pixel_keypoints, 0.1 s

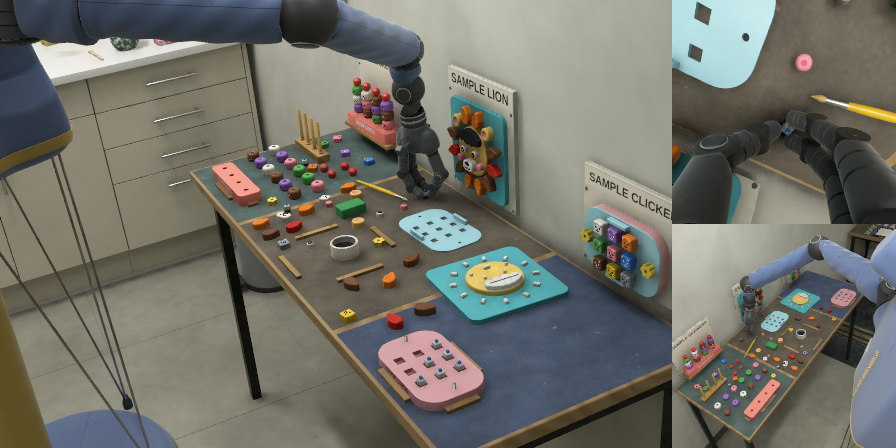R 220 -85 2134, 21 85 48, -76 -17 63, 4, tips 0 -15 177, 15 12 178, -15 10 178. Base. Camera 1735, -11 -89 -45

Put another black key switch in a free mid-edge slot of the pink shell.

R581381500592447501586445499t500507498i500495499m500498498 B500500500
